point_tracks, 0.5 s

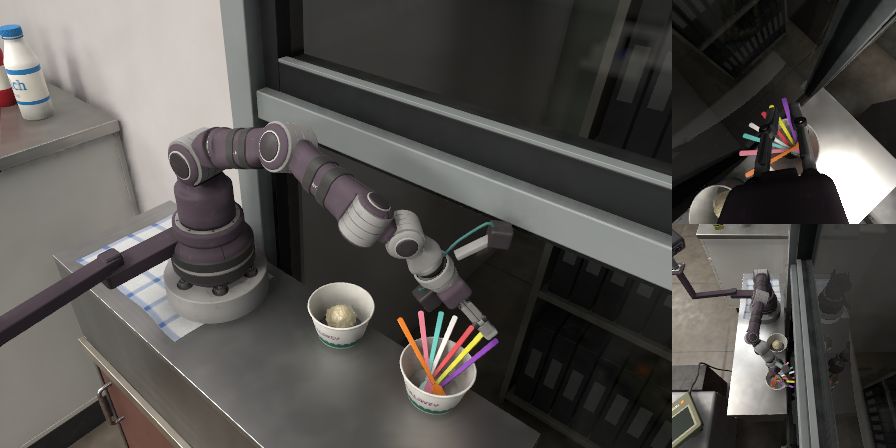R 183 124 665, 59 60 55, 31 46 -83, 15. Camera 609, 1 -82 -58
0: (433.2, 268.6, 0.599)
1: (471.7, 312.0, 0.679)
2: (486.6, 329.2, 0.650)

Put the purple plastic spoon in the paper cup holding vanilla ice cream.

0: (439.4, 275.9, 0.606)
1: (477.5, 317.4, 0.687)
2: (492.2, 334.7, 0.657)
